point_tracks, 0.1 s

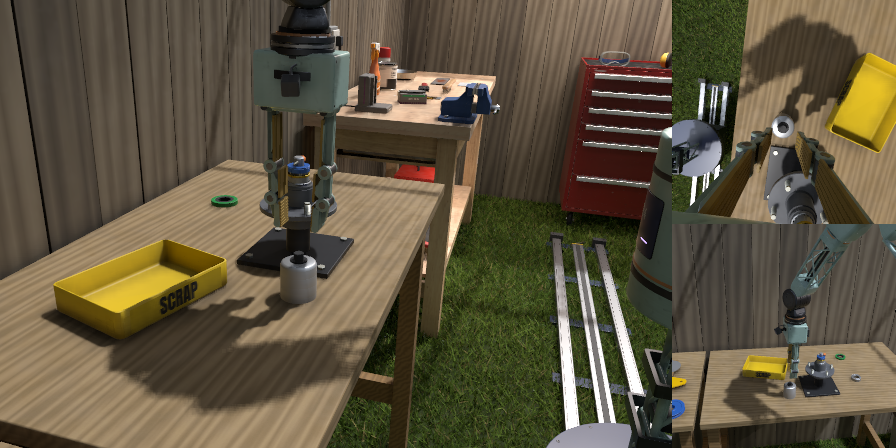R -56 -19 933, -4 93 36, -96 -14 26, 47. Base. Camera 460, 3 -93 -36
0: (300.0, 133.9, 0.890)
1: (319.0, 213.7, 0.924)
2: (278.1, 207.8, 0.941)
base: (0.000, 0.000, 0.000)

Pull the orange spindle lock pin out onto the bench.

0: (299.4, 102.4, 0.902)
1: (315.2, 181.5, 0.938)
2: (282.7, 177.7, 0.952)
